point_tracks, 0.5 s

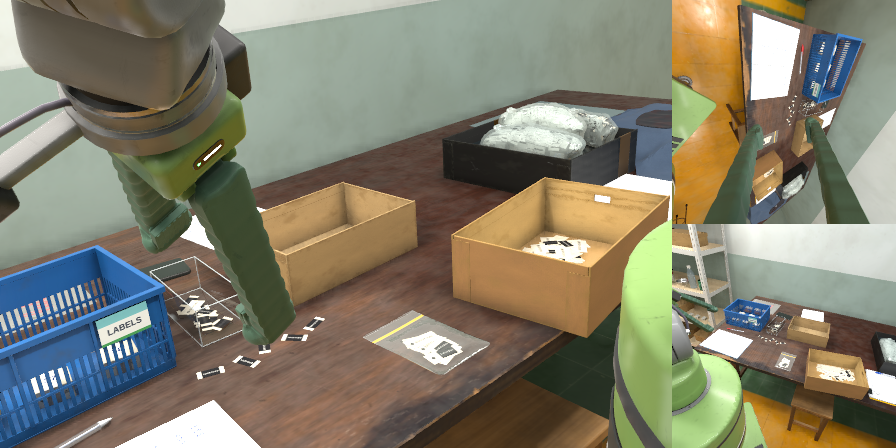R -90 33 485, -3 42 91, -75 -61 26, 86. Camera 1282, -9 -92 -37
0: (185.9, 192.6, 0.376)
1: (265.8, 313.5, 0.471)
2: (164.9, 224.5, 0.499)

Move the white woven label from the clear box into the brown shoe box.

0: (184.4, 163.4, 0.495)
1: (215.6, 255.2, 0.591)
2: (200.0, 221.0, 0.608)
